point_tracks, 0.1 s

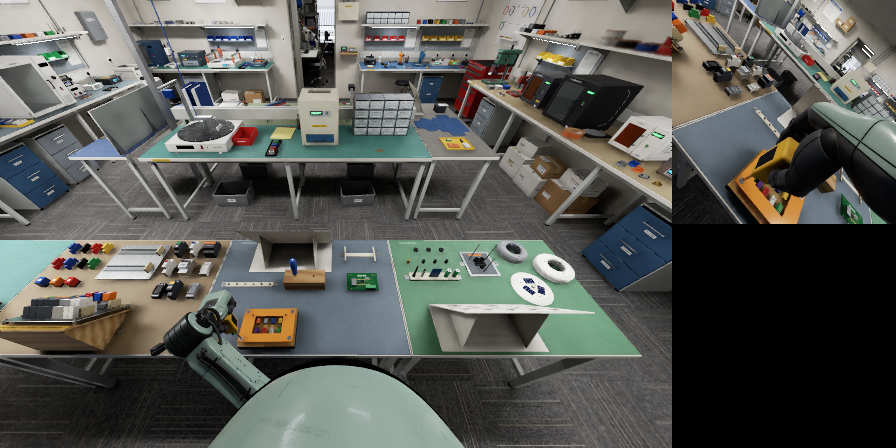R -364 309 732, 3 67 74, -28 -71 65, 36, tips 20 26 149, 30 81 150, 8 82 150, -13 52 67. Base. Head 0 45. Camera 983, 0 -71 -71
0: (206.9, 302.7, 0.643)
1: (223.2, 326.3, 0.714)
2: (223.9, 309.4, 0.750)
3: (0.020, 0.026, 0.149)
4: (0.030, 0.081, 0.150)
5: (0.008, 0.082, 0.150)
6: (-0.013, 0.052, 0.067)
base: (0.000, 0.000, 0.000)
head: (0.001, 0.785)

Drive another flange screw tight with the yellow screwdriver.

0: (207.8, 303.6, 0.647)
1: (224.2, 324.6, 0.723)
2: (224.7, 312.4, 0.749)
3: (0.023, 0.054, 0.142)
4: (0.029, 0.067, 0.146)
5: (0.007, 0.068, 0.145)
head: (0.001, 0.787)
